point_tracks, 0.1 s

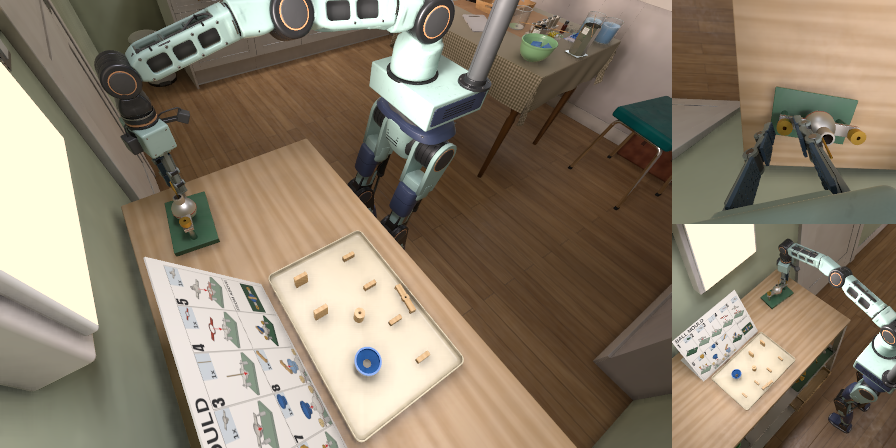R -415 -107 802, -5 60 80, 76 54 -36, 35. Base. Camera 695, 3 -59 -80
0: (153.8, 143.7, 0.706)
1: (167.3, 176.2, 0.811)
2: (179.5, 186.6, 0.792)
base: (0.000, 0.000, 0.000)

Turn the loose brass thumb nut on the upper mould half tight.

0: (153.8, 143.8, 0.706)
1: (171.1, 179.4, 0.805)
2: (175.6, 183.3, 0.798)
